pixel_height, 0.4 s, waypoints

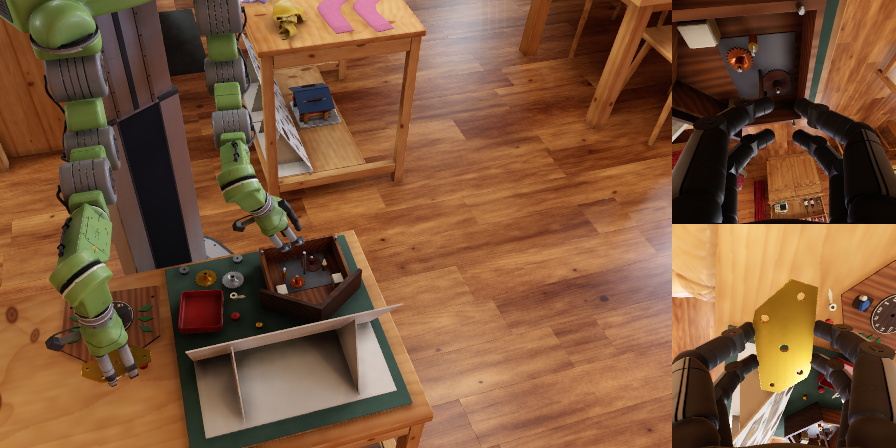R -383 1057 647, 0 100 0, -54 0 84, 51, tips 19 -33 146, 18 34 146, -18 34 146, -18 -34 146. L -73 1135 1053, 42 88 23, -23 -15 96, 19, tips 18 17 147, 18 -17 147, -18 -17 147, -18 17 147. Base. Camera 1277, 2 72 69, 100 -3 0

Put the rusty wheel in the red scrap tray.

R115361220500500500485t500516496i500475493m500476493r500524493 L310226156496464475500t500500500i500500500m500501500r500500500 B500500500
